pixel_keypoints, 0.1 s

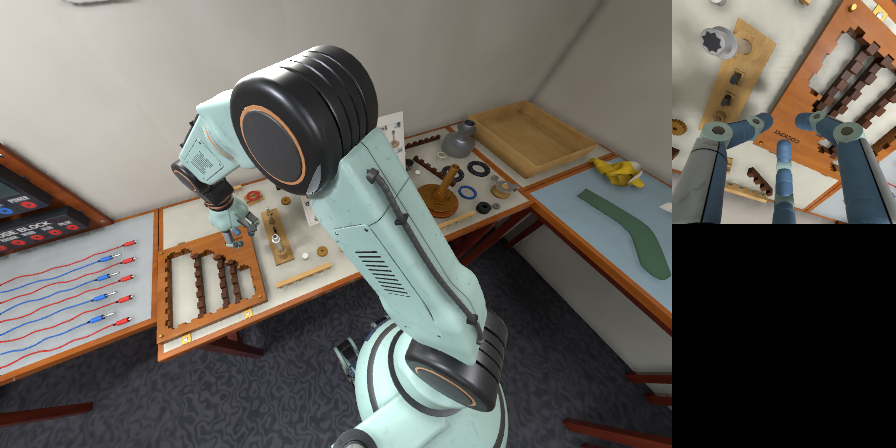R -275 34 658, -1 57 82, -91 34 -25, 29, tips 0 -23 147, 19 11 147, -19 11 147. Base. Camera 693, 0 -55 -83

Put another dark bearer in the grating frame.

R409452509433488510413499506t500499500i500500500m500500500
